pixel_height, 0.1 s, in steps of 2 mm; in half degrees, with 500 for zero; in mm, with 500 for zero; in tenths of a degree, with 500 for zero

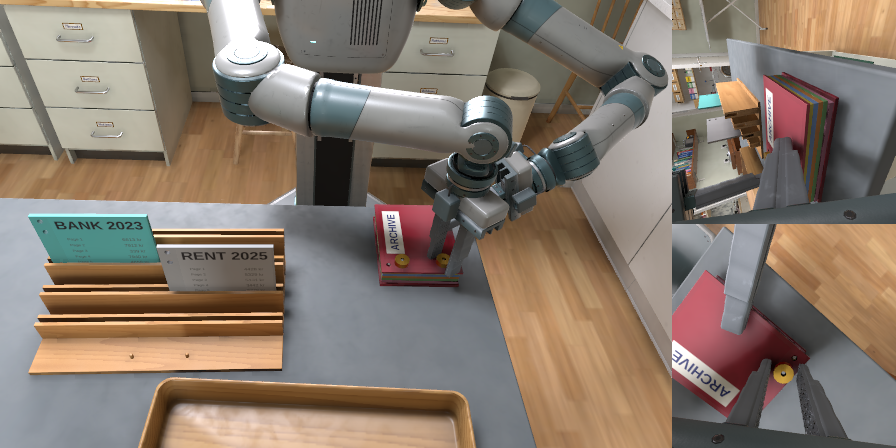R 211 625 548, 0 100 0, 55 0 -84, 34. L 223 625 633, -86 40 -30, 37 91 16, 0. Base. Camera 1479, 3 71 71, 100 -5 0

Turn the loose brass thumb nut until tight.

R443259427500429500500 L442225425501500499501 B500500500
